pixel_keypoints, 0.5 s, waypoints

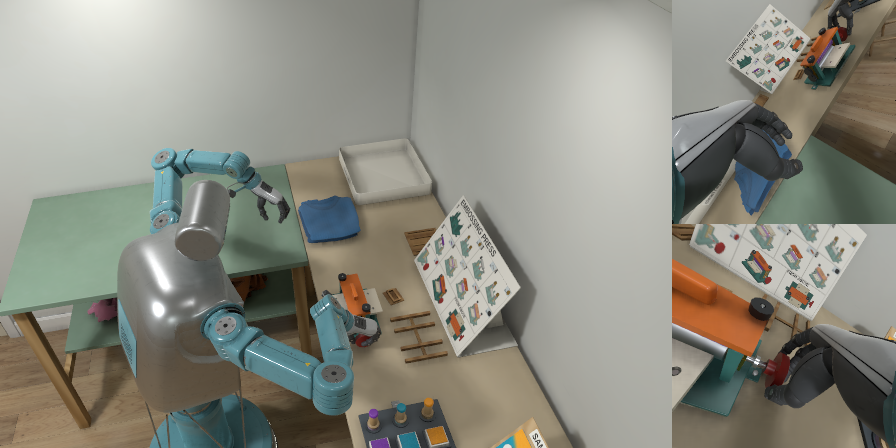R 82 346 1717, 2 64 76, 100 -2 0, 31, tips 15 18 124, 24 80 126, 6 47 123. L -210 -22 1951, 3 76 65, -99 -8 14, 35, tips 15 -22 125, 24 -72 125, 6 -72 125. Base. Camera 1423, -3 -76 -65

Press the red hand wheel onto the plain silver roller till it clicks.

R526638504520669504532669504t503527493i497476495m500500500 L433447500t501501500i500500500m500500499 B500500500
